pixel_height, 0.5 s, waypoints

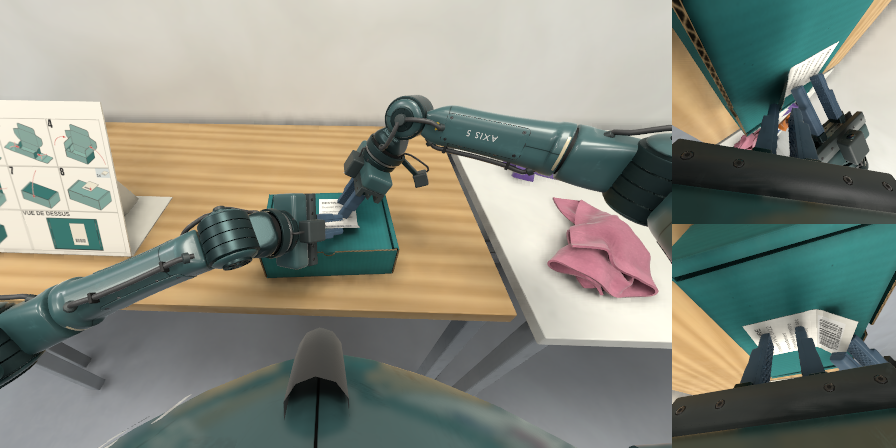R 18 383 415, -46 89 0, 3 1 -100, 28. L -2 367 348, 62 51 60, -3 -75 66, 13. Base. Head -3 47. Camera 477, 0 72 69, 100 0 0

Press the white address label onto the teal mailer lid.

R344206093499500499501 L307219161499500500527 B500500500 E499500
